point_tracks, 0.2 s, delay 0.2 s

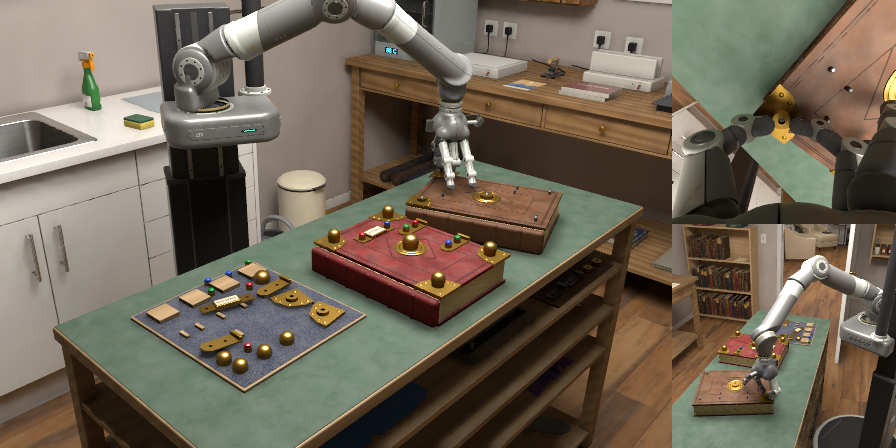R 305 -149 1921, -1 90 44, 23 43 -87, 17, tips 0 -24 159, 30 122 159, 0 17 160, -30 120 160. Base. Camera 1616, 0 -91 -42
0: (447.6, 129.1, 1.868)
1: (441.4, 167.6, 1.937)
2: (446.3, 172.5, 1.905)
3: (0.000, -0.024, 0.159)
4: (0.030, 0.122, 0.159)
5: (0.000, 0.017, 0.160)
6: (-0.030, 0.120, 0.160)
base: (0.000, 0.000, 0.000)

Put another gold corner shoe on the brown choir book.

0: (447.5, 132.6, 1.872)
1: (442.3, 171.9, 1.935)
2: (445.2, 174.9, 1.915)
3: (0.000, -0.011, 0.152)
5: (0.000, -0.001, 0.150)
